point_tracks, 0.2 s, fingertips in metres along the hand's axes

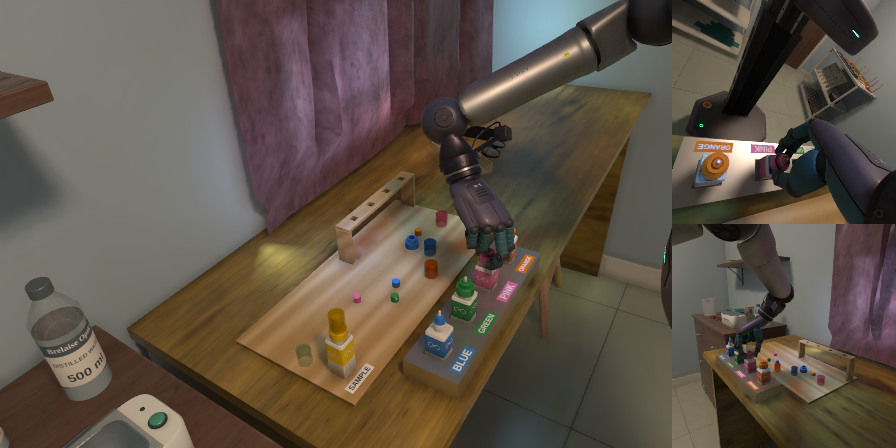R 257 52 868, 9 84 54, 41 46 -79, 20, tips 15 29 124, 24 63 125, 6 64 125, -10 43 56, -22 42 51. Base. Camera 635, -9 -84 -54
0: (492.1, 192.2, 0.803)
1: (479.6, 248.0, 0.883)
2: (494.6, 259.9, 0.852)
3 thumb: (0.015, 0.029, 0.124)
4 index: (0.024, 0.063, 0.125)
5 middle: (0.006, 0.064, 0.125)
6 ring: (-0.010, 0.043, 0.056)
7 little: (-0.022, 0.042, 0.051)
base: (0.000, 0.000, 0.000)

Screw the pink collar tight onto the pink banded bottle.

0: (492.3, 191.9, 0.803)
1: (485.6, 249.3, 0.878)
2: (488.4, 258.1, 0.857)
3 thumb: (0.017, 0.043, 0.120)
4 index: (0.023, 0.056, 0.124)
5 middle: (0.006, 0.056, 0.123)
6 ring: (-0.010, 0.042, 0.056)
7 little: (-0.021, 0.042, 0.051)
